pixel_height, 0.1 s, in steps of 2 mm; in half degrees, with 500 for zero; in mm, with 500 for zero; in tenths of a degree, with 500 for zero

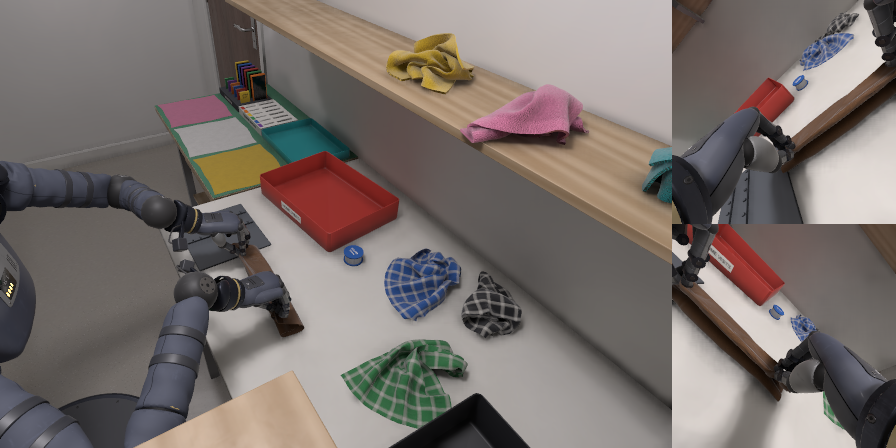R -124 728 629, 25 96 14, 71 -28 65, 0, tips 16 44 124, 22 53 127, 4 48 125, -13 47 122, -28 49 110. L -227 728 810, 26 96 15, -88 29 -37, 0, tips 15 -40 124, 24 -49 125, 7 -49 125, -10 -43 56, -22 -42 51. Base. Camera 1588, 1 62 78, 100 -1 0

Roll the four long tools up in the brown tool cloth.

R269311424500500498501t504533482i497475488m501491495r500500500l500500500 L237253424501500499500t505466482i495517492m497517489r500500500l501500500
